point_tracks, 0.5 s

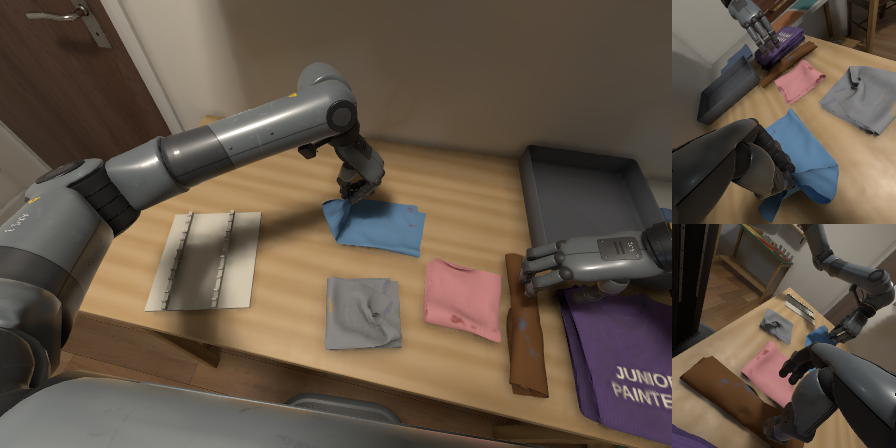R 356 108 496, 1 57 82, -97 -19 14, 60, tips 17 9 124, 27 84 125, 6 85 125, -16 85 121. L 33 -58 631, -23 52 82, -95 -30 -7, 0, tips 15 -36 125, 24 -49 124, 6 -49 125, -13 -48 121. Base. Head 8 55. Camera 580, 0 -57 -82
0: (609.3, 254.2, 0.397)
1: (582.3, 295.5, 0.490)
2: (529.3, 284.6, 0.502)
3: (0.017, 0.009, 0.124)
4: (0.027, 0.084, 0.125)
5: (0.006, 0.085, 0.125)
6: (-0.016, 0.085, 0.121)
10: (369.5, 153.5, 0.533)
11: (346.2, 193.2, 0.631)
12: (355.4, 196.2, 0.632)
13: (0.015, -0.036, 0.125)
14: (0.024, -0.049, 0.124)
15: (0.006, -0.049, 0.125)
16: (-0.013, -0.048, 0.121)
base: (0.000, 0.000, 0.000)
head: (0.139, 0.961)

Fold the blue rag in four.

0: (609.3, 254.2, 0.397)
1: (582.1, 295.5, 0.490)
2: (529.4, 284.7, 0.502)
4: (0.027, 0.085, 0.125)
10: (400.1, 164.1, 0.536)
11: (362.4, 197.5, 0.629)
12: (371.1, 201.5, 0.634)
13: (0.018, -0.058, 0.116)
14: (0.023, -0.038, 0.120)
15: (0.006, -0.042, 0.122)
